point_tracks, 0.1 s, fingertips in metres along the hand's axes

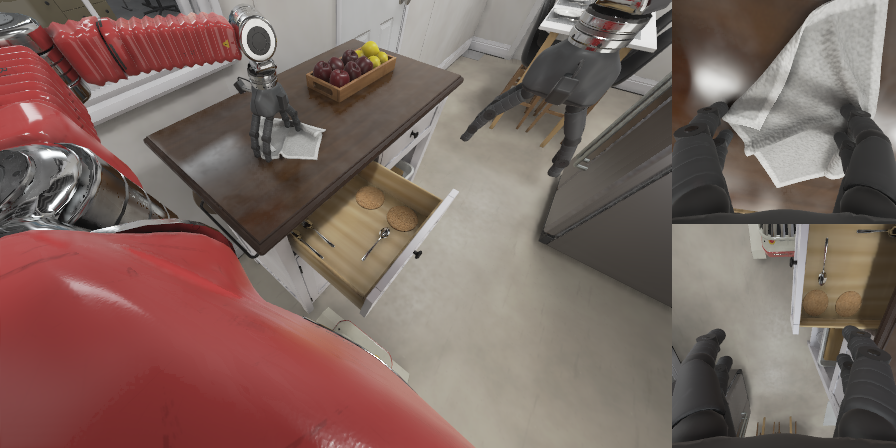R 312 -139 396, 0 54 84, -79 -52 33, 126, tips 18 -74 147, 18 74 147, -18 74 147, -18 -74 147. L -161 -236 624, -2 52 85, 46 -75 47, 126, tips 19 71 147, 18 -71 147, -18 -71 147, -18 71 146. Camera 1320, 0 -54 -84
0: (571.8, 68.3, 0.295)
1: (557.5, 162.1, 0.372)
2: (470.5, 128.7, 0.420)
3 thumb: (0.018, -0.074, 0.147)
4 index: (0.018, 0.074, 0.147)
5 middle: (-0.018, 0.074, 0.147)
6 ring: (-0.018, -0.074, 0.147)
10: (266.8, 95.0, 0.521)
11: (291.7, 124.0, 0.658)
12: (261.1, 154.4, 0.590)
13 thumb: (0.019, 0.071, 0.147)
14 index: (0.018, -0.071, 0.147)
15 middle: (-0.018, -0.071, 0.147)
16 ring: (-0.018, 0.071, 0.146)

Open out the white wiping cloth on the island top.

0: (571.8, 68.3, 0.295)
1: (557.6, 162.1, 0.372)
2: (470.5, 128.7, 0.420)
10: (267.6, 94.7, 0.523)
11: (292.3, 123.7, 0.660)
12: (262.0, 153.9, 0.592)
14 index: (0.018, -0.070, 0.146)
15 middle: (-0.018, -0.072, 0.147)
